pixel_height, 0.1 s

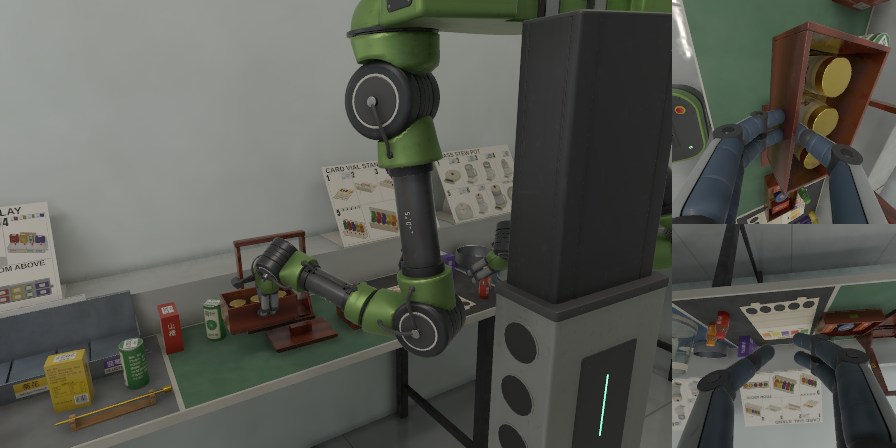R 369 498 1168, -33 71 62, -88 0 -48, 20, tips 0 -19 146, 12 18 147, -12 18 147. L -202 513 1063, -18 91 37, -38 -41 83, 1, tips 0 11 144, 12 -7 146, -12 -7 146. Base. Camera 664, -1 27 96, 100 4 0

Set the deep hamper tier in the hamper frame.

R479275166500500500501t500500499i500500500m500501500 L283301149501501500499t500472484i500522488m500520489 B500500500
